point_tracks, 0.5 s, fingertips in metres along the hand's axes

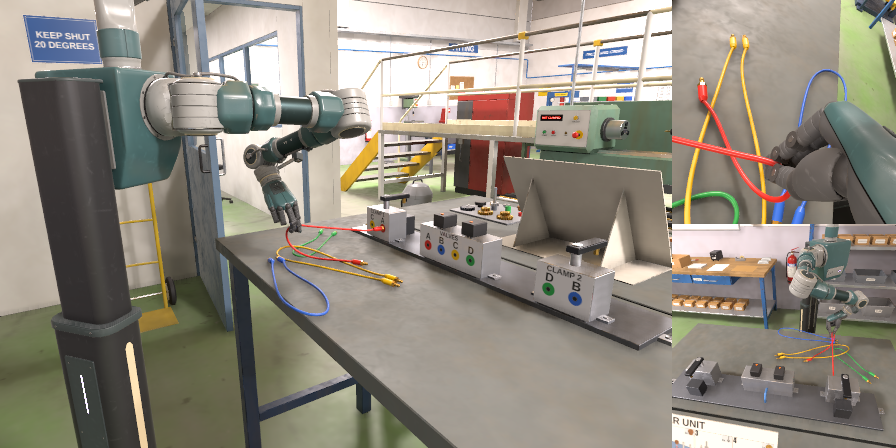R -115 12 1189, 21 91 36, 41 25 -88, 0, tips 21 43 125, 26 52 126, 6 42 123, -10 41 58, -21 41 52. Base. Camera 415, -2 -97 -26
0: (282.3, 186.5, 1.146)
1: (292.1, 226.5, 1.198)
2: (294.5, 228.4, 1.181)
3 thumb: (0.021, 0.043, 0.125)
4 index: (0.026, 0.052, 0.126)
5 middle: (0.006, 0.042, 0.123)
6 ring: (-0.010, 0.041, 0.058)
7 little: (-0.021, 0.041, 0.052)
base: (0.000, 0.000, 0.000)

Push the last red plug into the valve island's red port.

0: (277.6, 185.2, 1.139)
1: (287.4, 225.7, 1.190)
2: (289.8, 227.5, 1.173)
3 thumb: (0.017, 0.060, 0.117)
4 index: (0.021, 0.041, 0.122)
5 middle: (0.006, 0.039, 0.121)
6 ring: (-0.011, 0.042, 0.056)
7 little: (-0.021, 0.041, 0.051)
